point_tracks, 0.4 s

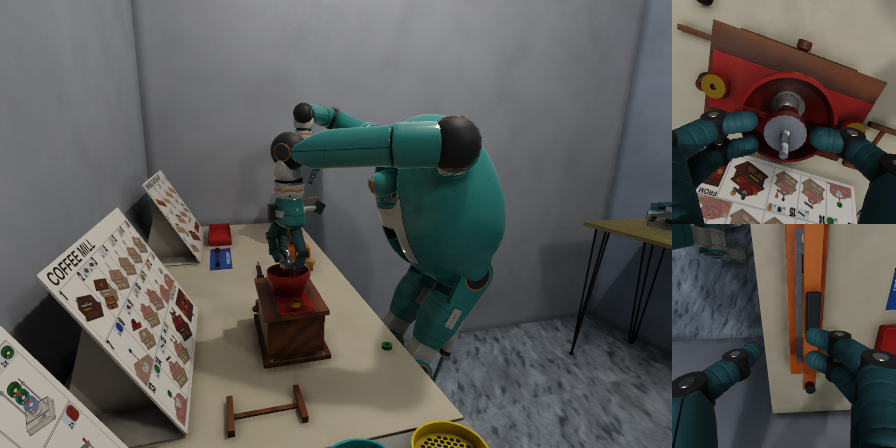R -121 -162 1436, -3 97 24, -96 4 -29, 38, tips 0 -28 145, 12 27 146, -12 27 146. L -99 85 813, -5 96 28, 53 26 -81, 40, tips 0 29 129, 12 -28 130, -12 -28 131. Base. Camera 442, 2 -97 -24
0: (302.3, 145.2, 1.407)
1: (309.6, 178.6, 1.444)
2: (294.0, 178.7, 1.428)
3: (0.000, -0.028, 0.145)
4: (0.012, 0.027, 0.146)
5: (-0.012, 0.027, 0.146)
10: (287.8, 208.0, 0.780)
11: (293.4, 269.5, 0.789)
12: (280.9, 259.4, 0.838)
13: (0.000, 0.029, 0.129)
14: (0.012, -0.028, 0.130)
15: (-0.012, -0.028, 0.131)
base: (0.000, 0.000, 0.000)

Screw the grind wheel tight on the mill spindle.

0: (302.2, 145.3, 1.407)
1: (309.6, 178.7, 1.444)
2: (294.0, 178.8, 1.428)
4: (0.012, 0.026, 0.146)
10: (288.6, 208.3, 0.782)
11: (297.8, 268.6, 0.797)
12: (276.2, 261.0, 0.830)
13: (0.000, 0.030, 0.129)
